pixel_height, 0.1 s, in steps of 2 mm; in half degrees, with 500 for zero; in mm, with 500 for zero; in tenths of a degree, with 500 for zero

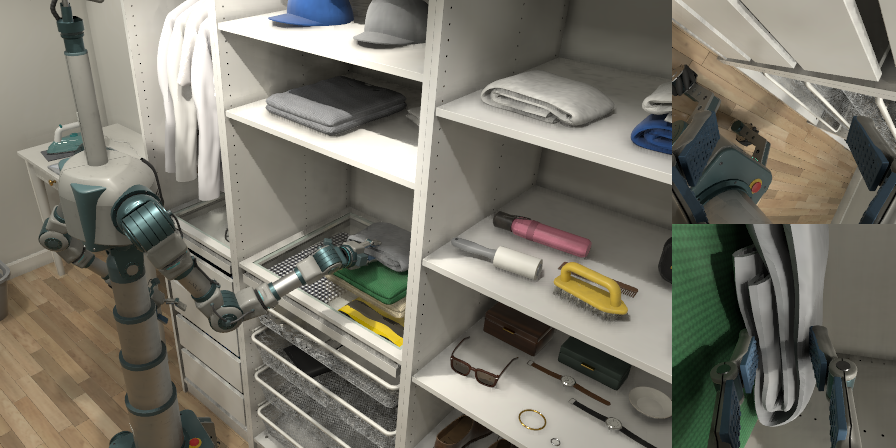R 122 1024 1619, 65 29 70, 20 -96 21, 39. L -589 1454 1841, 67 73 13, 74 -66 -10, 96. Base. Camera 2133, 0 50 87, 100 0 0

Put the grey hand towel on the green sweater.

R373251552499500501491 L175314340500500500500 B500500500
